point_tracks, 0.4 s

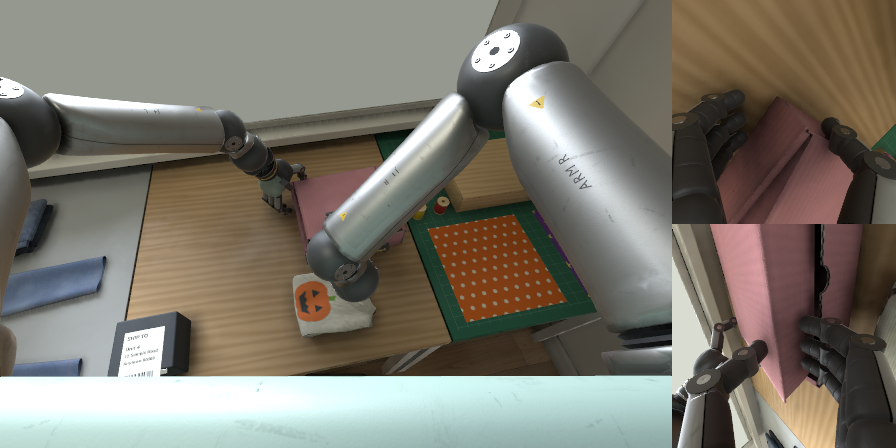R -9 23 698, -16 -26 95, 14 95 28, 31, tips 0 -25 144, 23 23 146, 0 24 146, -23 25 146. L -120 -88 842, 26 25 93, 61 -79 4, 74, tips 0 47 145, 23 -45 147, 0 -45 147, -23 -45 147. Base. Head 0 57. Camera 702, 0 -54 -84
0: (340.4, 251.0, 0.583)
1: (329.3, 222.4, 0.691)
2: (332.5, 243.3, 0.705)
3: (0.000, -0.025, 0.144)
4: (0.023, 0.023, 0.146)
5: (0.000, 0.024, 0.146)
6: (-0.023, 0.025, 0.146)
10: (272.2, 173.8, 0.730)
11: (302.2, 177.8, 0.844)
12: (281.2, 204.6, 0.840)
13: (0.000, 0.047, 0.145)
14: (0.023, -0.045, 0.147)
15: (0.000, -0.045, 0.147)
16: (-0.023, -0.045, 0.147)
base: (0.000, 0.000, 0.000)
head: (-0.001, 0.999)

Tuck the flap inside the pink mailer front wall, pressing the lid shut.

0: (339.1, 244.1, 0.583)
1: (329.8, 225.8, 0.697)
2: (332.2, 240.7, 0.703)
3: (0.000, -0.020, 0.143)
4: (0.023, 0.021, 0.146)
5: (0.000, 0.021, 0.145)
6: (-0.023, 0.020, 0.145)
10: (272.5, 174.2, 0.730)
11: (302.5, 178.4, 0.843)
12: (281.7, 204.7, 0.840)
13: (0.000, 0.045, 0.144)
15: (0.000, -0.046, 0.147)
